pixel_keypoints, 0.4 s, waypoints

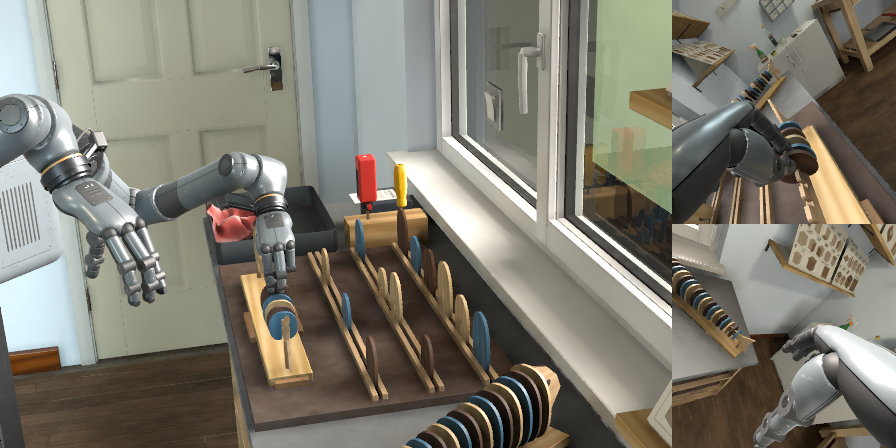R -276 70 1361, 5 94 34, 79 17 -58, 96, tips 17 -13 122, 29 106 123, 6 107 125, -18 107 121. L -116 114 1969, 10 98 18, -20 -16 97, 0, tips 17 -38 124, 24 -54 126, 6 -54 124, -14 -43 56. Base. Camera 1727, -5 -94 -34

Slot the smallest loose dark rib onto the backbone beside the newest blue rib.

R274448499 L431497500437589500438592500t499501500i500499500m500499500r500501501 B500500500
